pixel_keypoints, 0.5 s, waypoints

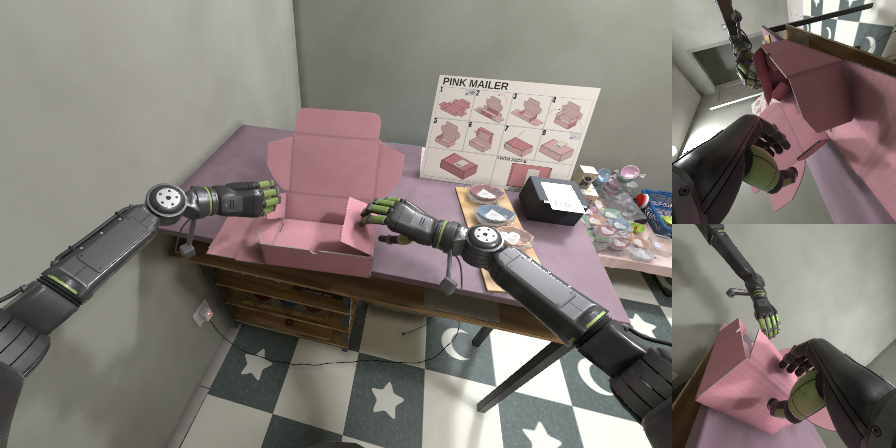R 86 13 673, -56 12 82, -69 -62 -38, 49, tips 15 14 124, 21 78 126, 4 79 125, -13 80 121, -27 82 109. L -175 -62 719, 21 -30 93, -97 -16 17, 28, tips 15 -25 124, 21 -68 126, 4 -69 125, -13 -69 122, -28 -71 109. Base. Head 3 46. Camera 1368, 0 -71 -71

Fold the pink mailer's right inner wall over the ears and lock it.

R577498502545519500528495504t500500500i500498499m500500500r500500500l500501500 L407486522424464516438468520t501492498i500505499m500501500r500503500l500504500 B500500500
